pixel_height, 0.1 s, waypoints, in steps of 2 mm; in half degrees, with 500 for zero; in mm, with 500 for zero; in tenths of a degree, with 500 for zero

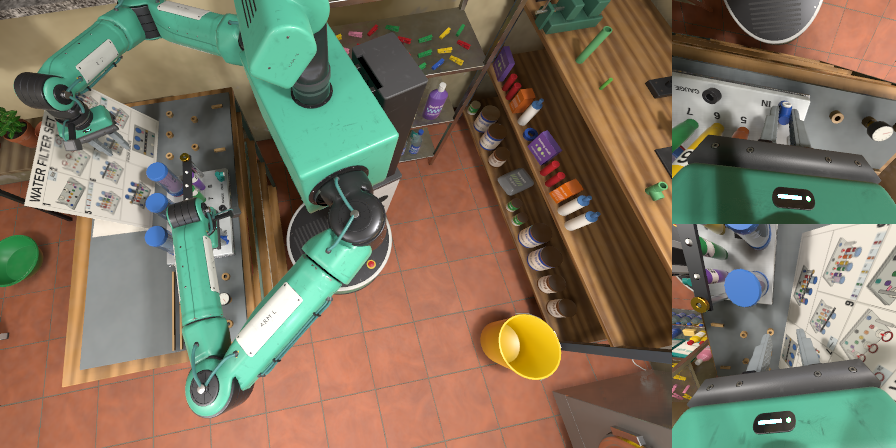R -616 709 459, 0 100 0, -89 0 -45, 37. L -356 863 241, -1 100 0, 19 0 -98, 16. Base. Camera 1836, -1 95 31, 100 1 0

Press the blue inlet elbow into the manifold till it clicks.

R115147564500499501500 L221238485500501499491 B500499500
